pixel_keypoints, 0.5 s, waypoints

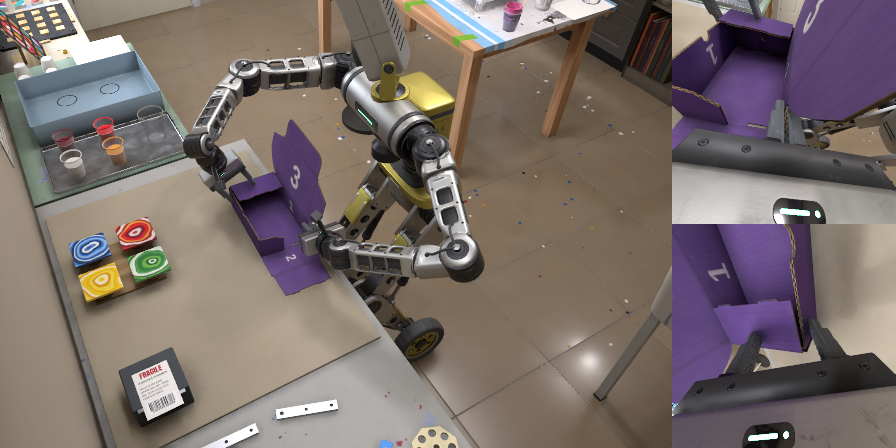R -267 -96 1628, 37 48 79, -80 60 1, 68. L -77 7 1567, -44 -32 84, 89 -31 34, 3. Base. Camera 1196, 0 -69 -72

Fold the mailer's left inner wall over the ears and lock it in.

R397412510422451513390468499 L489525501473501500468504501 B500500500
